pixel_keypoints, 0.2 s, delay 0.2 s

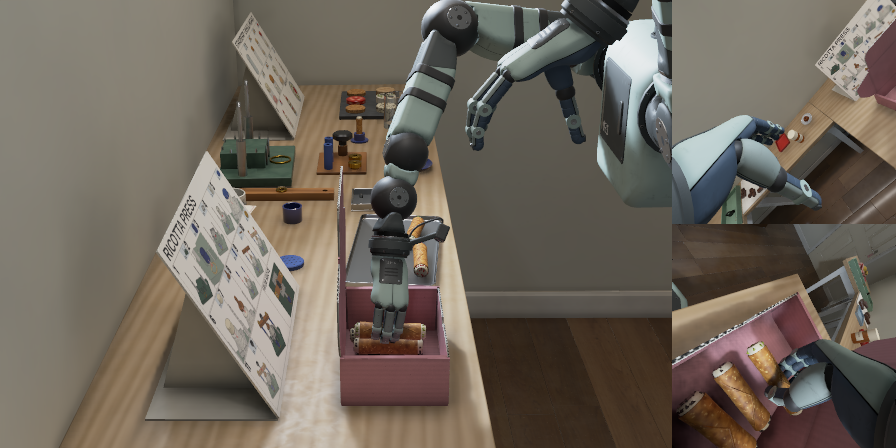R 82 162 1490, -11 82 56, 1 57 -82, 18, tips 13 24 104, 17 55 105, 4 55 105, -10 54 102. L 188 -88 953, 2 92 39, 100 -1 -3, 81, tips 13 10 103, 18 -89 104, 3 -89 105, -11 -90 102. Base. Camera 1638, -2 -92 -39

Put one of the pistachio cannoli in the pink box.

R563598513552680508552696517t499509498i500495498m500497499r501500500 L695182501 B500500500
